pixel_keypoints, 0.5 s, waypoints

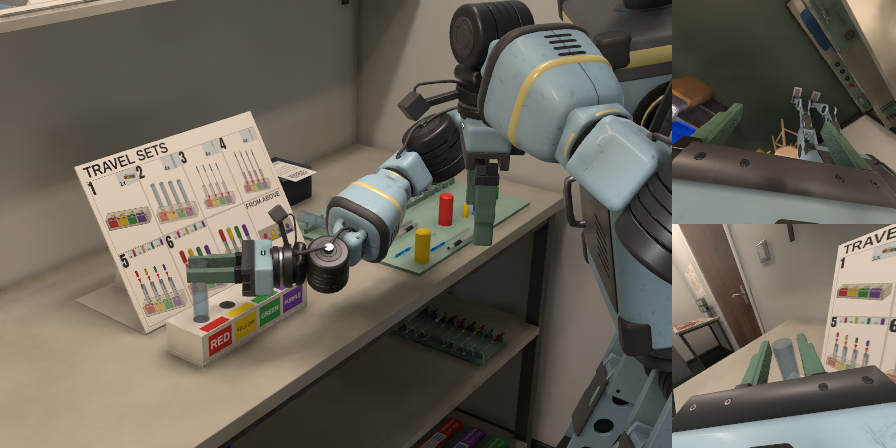R -220 71 1488, -100 3 -7, -8 -39 92, 36. L 165 -12 1102, -1 92 40, 6 -39 92, 110. Base. Camera 807, 1 -92 -40

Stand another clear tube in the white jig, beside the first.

R443514505366528505368507505 L648334500
